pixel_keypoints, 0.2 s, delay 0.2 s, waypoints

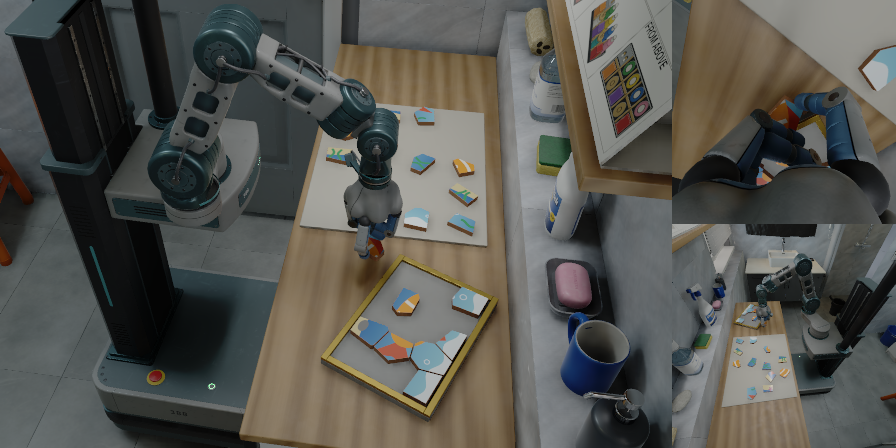R 67 32 1352, -2 70 71, 94 25 -22, 0, tips 0 22 127, 32 0 158, 0 -18 94, -32 0 158. Base. Camera 1047, 2 -71 -71

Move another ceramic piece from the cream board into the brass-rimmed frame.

R558489468549551471557559468t500506494i487500496m500495499r512500496 B500500500
